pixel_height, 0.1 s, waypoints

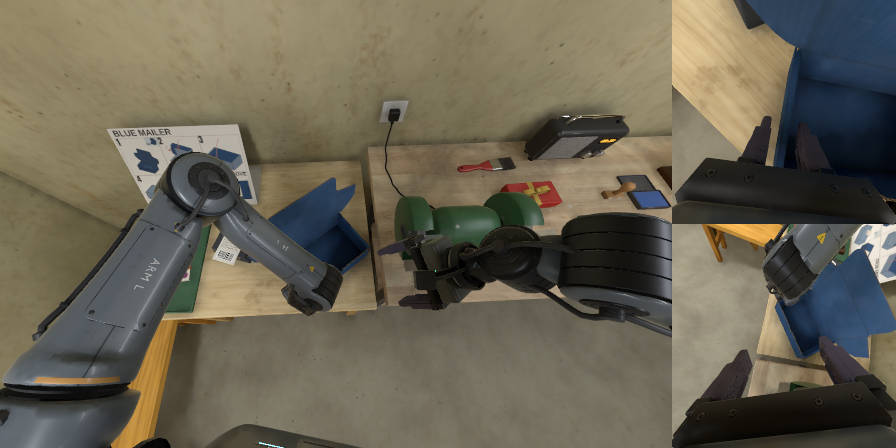R 119 462 102, -51 85 9, -38 -32 87, 94. L -123 757 147, -26 91 33, 79 0 62, 36. Base. Camera 831, 0 91 42, 100 0 0

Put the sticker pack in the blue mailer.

R396275369 L296281075499500499472 B500500500
